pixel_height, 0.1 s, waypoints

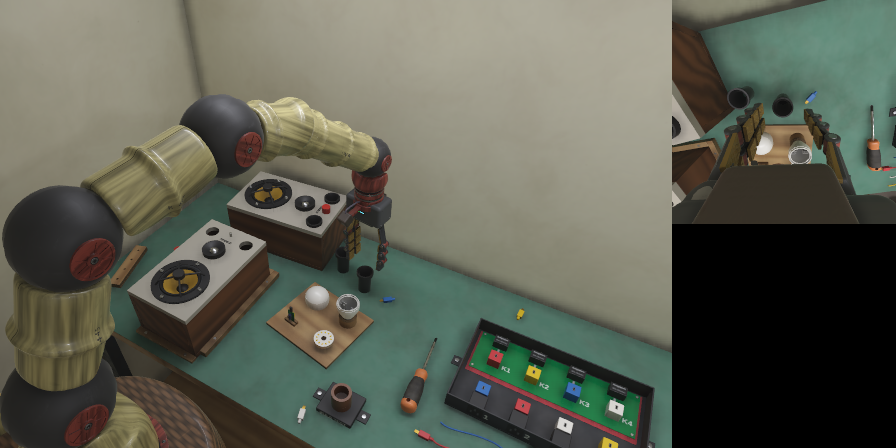R 70 836 860, 1 100 0, 78 -1 -62, 65. Base. Camera 954, 0 65 76, 100 0 0

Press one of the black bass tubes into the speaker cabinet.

R365261097500499500500 B500500500
